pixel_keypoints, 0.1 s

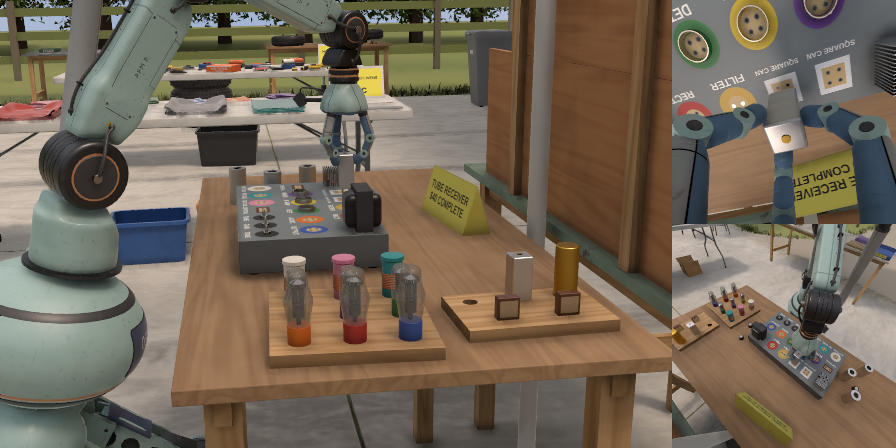R 17 -134 1692, 1 97 25, 65 -20 73, 33, tips 0 -25 146, 20 12 146, -22 12 145. Base. Camera 459, -2 -97 -26

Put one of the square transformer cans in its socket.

R507311500501402503512398497t500511496i487492494m513491494 B500500500
